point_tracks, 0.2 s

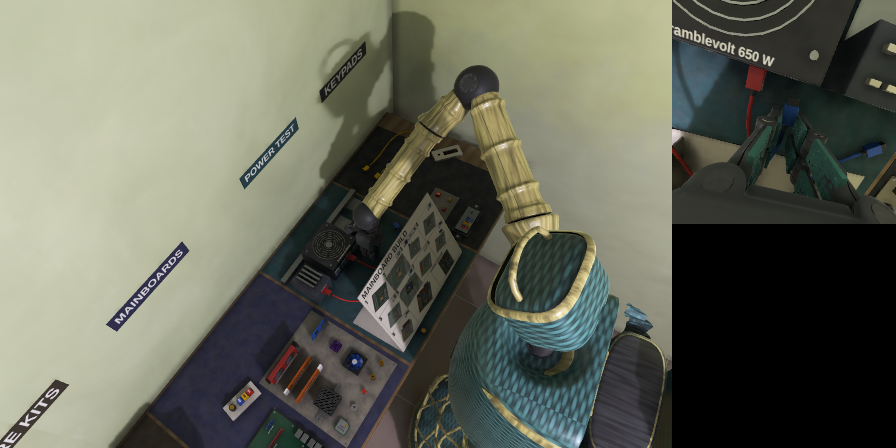R 122 96 1647, 12 53 84, 55 -74 38, 16. Base. Camera 1513, -11 -52 -85
0: (367.8, 232.9, 1.546)
1: (367.2, 254.3, 1.640)
2: (372.5, 246.5, 1.654)
base: (0.000, 0.000, 0.000)

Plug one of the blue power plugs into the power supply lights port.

0: (365.9, 234.2, 1.548)
1: (366.6, 253.7, 1.645)
2: (369.6, 249.4, 1.653)
